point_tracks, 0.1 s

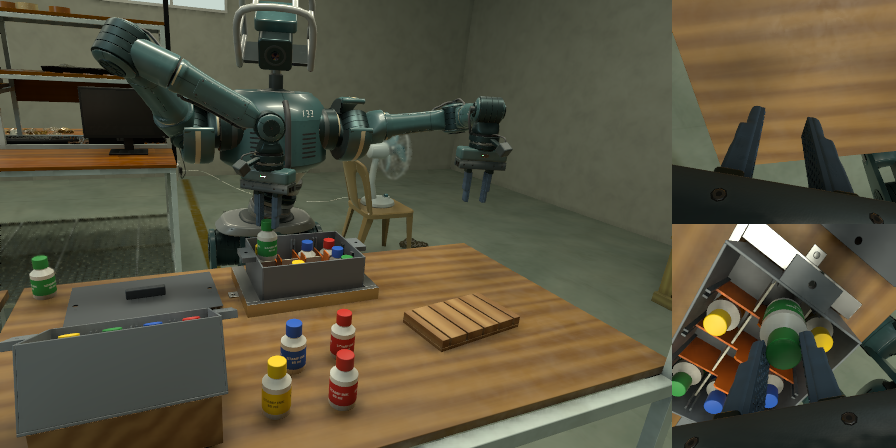R -152 -6 991, -6 95 31, -95 -15 28, 27. L 342 -67 1102, -6 94 33, -100 -5 -5, 33. Base. Camera 492, 6 -95 -32
0: (267.5, 167.3, 0.954)
1: (276.2, 222.1, 0.985)
2: (257.2, 218.9, 0.998)
10: (481.4, 147.4, 1.063)
11: (462.8, 195.3, 1.101)
12: (483.8, 196.4, 1.103)
base: (0.000, 0.000, 0.000)

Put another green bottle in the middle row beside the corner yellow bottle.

0: (267.3, 185.0, 0.966)
1: (274.7, 238.4, 0.998)
2: (258.4, 235.4, 1.009)
10: (481.4, 147.4, 1.063)
11: (462.8, 195.3, 1.101)
12: (483.8, 196.3, 1.103)
